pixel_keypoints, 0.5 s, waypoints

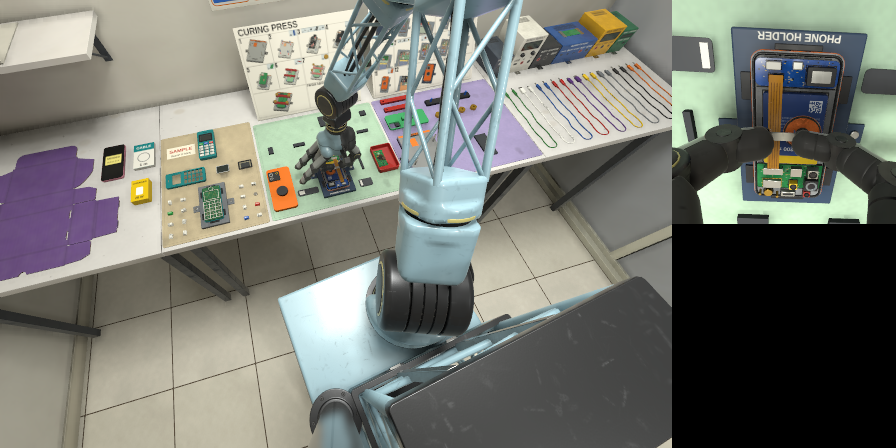R 1 -190 984, 0 46 89, -96 24 -12, 13, tips 0 -20 158, 30 119 162, 0 16 160, -30 121 160. Base. Camera 832, 0 -46 -89

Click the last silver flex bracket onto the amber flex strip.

R505396496508431495501434496t500501499i500500499m500499499r500500500 B500500500
